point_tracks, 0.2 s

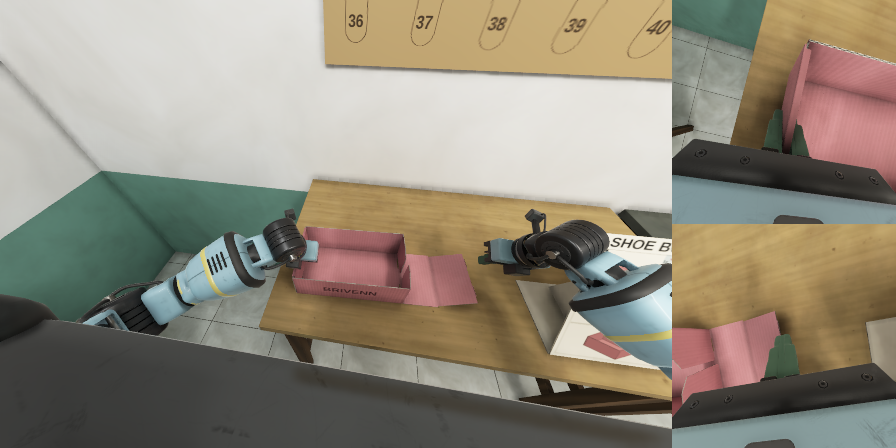R 389 95 588, -8 29 96, 99 17 3, 0. L -97 96 657, 4 30 95, 99 8 -7, 6. Base. Camera 594, 0 -67 -74
0: (523.9, 251.6, 0.473)
1: (479.8, 258.5, 0.587)
2: (487.1, 259.7, 0.588)
10: (292.9, 247.5, 0.543)
11: (306.3, 256.0, 0.656)
12: (297.5, 255.2, 0.658)
base: (0.000, 0.000, 0.000)

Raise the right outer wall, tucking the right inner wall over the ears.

0: (518.9, 258.8, 0.488)
1: (476.6, 264.3, 0.602)
2: (483.9, 265.7, 0.602)
10: (293.6, 249.4, 0.546)
11: (307.0, 256.9, 0.660)
12: (298.2, 256.2, 0.662)
